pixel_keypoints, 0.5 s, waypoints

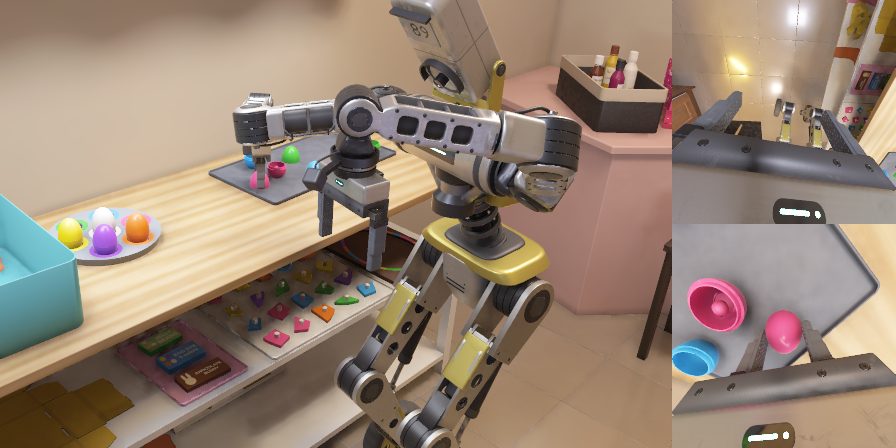R -206 -121 2060, -5 88 46, 18 46 -87, 48. L 19 30 1141, -5 88 46, -59 -40 70, 110. Base. Camera 882, 5 -88 -46

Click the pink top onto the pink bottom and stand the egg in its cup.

R435318508430375505439387511 L517419500 B500500500
